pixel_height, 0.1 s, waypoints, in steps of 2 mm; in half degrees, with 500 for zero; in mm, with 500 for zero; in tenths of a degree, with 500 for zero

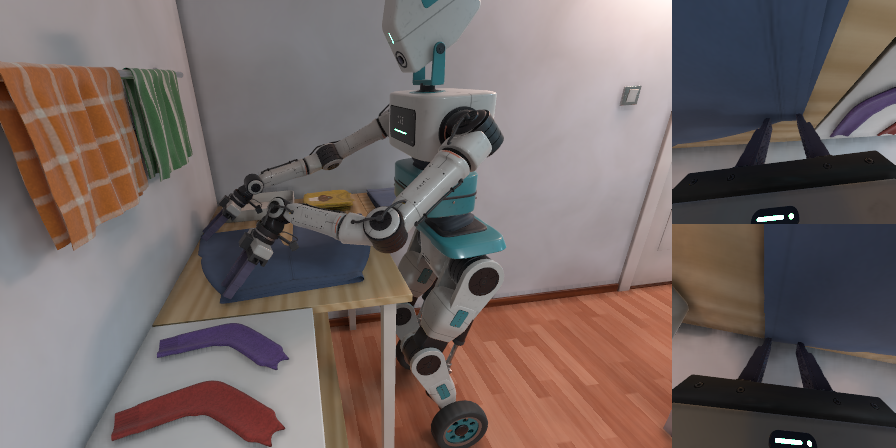R -512 520 1174, -74 64 -19, 26 0 -97, 46. L -323 519 800, -62 74 -25, 36 -1 -93, 46. Base. Camera 1322, -2 40 92, 100 6 0

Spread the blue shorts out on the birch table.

R205234399 L228289399 B500500500
